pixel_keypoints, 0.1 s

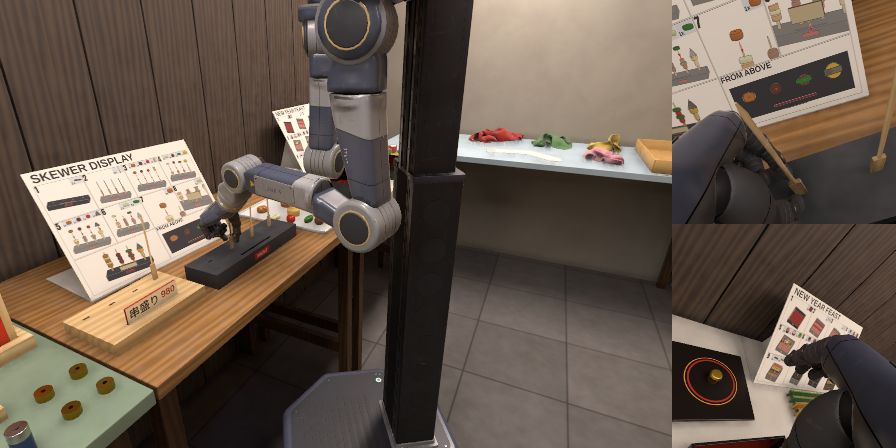R -28 -331 1408, -18 75 63, -51 -62 60, 96, tips 15 -12 123, 21 106 124, 4 106 125, -13 107 122, -28 104 102. L -266 33 1020, 13 77 63, 94 11 -33, 7, tips 15 -31 124, 15 -62 125, 7 -44 74, -10 -41 65, -21 -39 59. Base. Camera 497, -1 -92 -39

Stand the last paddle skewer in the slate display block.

R497306500t500500500 L373456479395517479383514482t500503500i500497500m500500500r500501501l500500500 B500500500
